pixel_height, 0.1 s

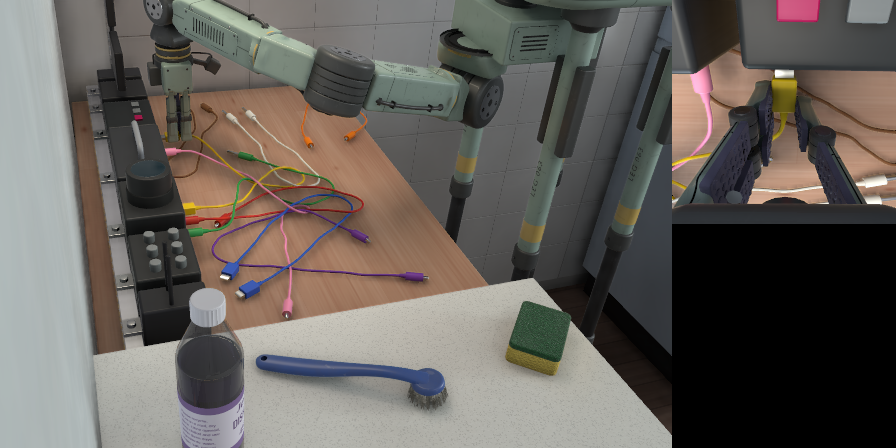R -261 657 1266, 1 100 0, -34 0 94, 17. Base. Camera 714, 4 56 83, 100 -7 0

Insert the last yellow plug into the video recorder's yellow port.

R175128058500500500483 B500500500
